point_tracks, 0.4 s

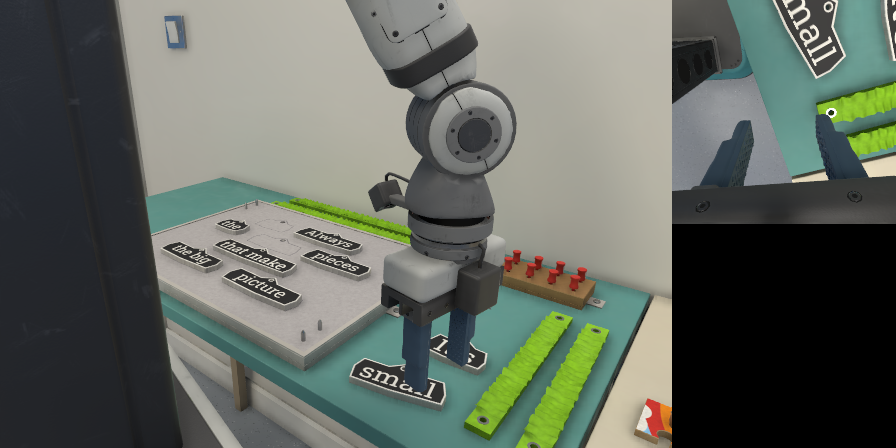R 97 131 462, 1 93 36, 78 -23 58, 49. Base. Camera 1183, 0 -93 -36
0: (446.6, 245.7, 0.418)
1: (411.6, 376.5, 0.442)
2: (460.0, 347.5, 0.482)
base: (0.000, 0.000, 0.000)

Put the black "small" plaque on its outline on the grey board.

0: (414.1, 227.5, 0.456)
1: (384.7, 353.1, 0.474)
2: (428.8, 320.6, 0.526)
base: (0.001, 0.000, 0.000)
